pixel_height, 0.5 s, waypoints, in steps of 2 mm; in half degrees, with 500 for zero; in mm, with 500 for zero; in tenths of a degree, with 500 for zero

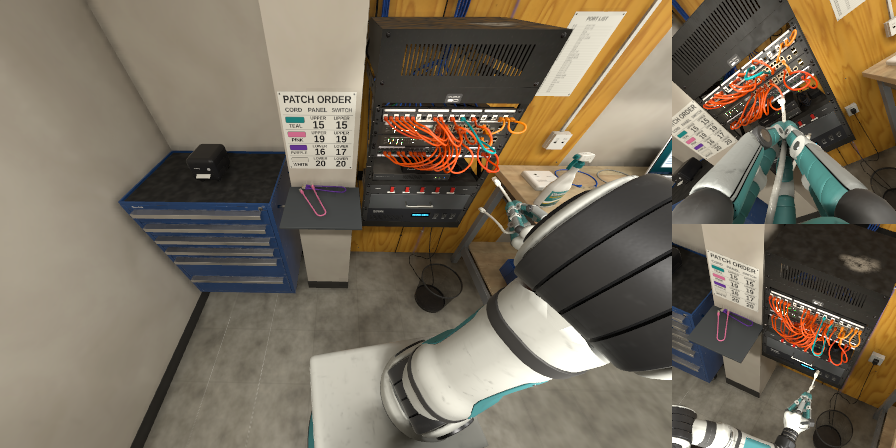R 476 403 440, 2 0 100, 4 100 0, 2, tips 0 -8 149, 8 -2 151, 6 8 152, -5 9 152, -8 -2 151. Base. Camera 1622, 0 73 69, 100 0 0

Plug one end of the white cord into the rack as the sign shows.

R511196614503498545565t500538468i447516450m466454447r533453448l552515449 B500500500
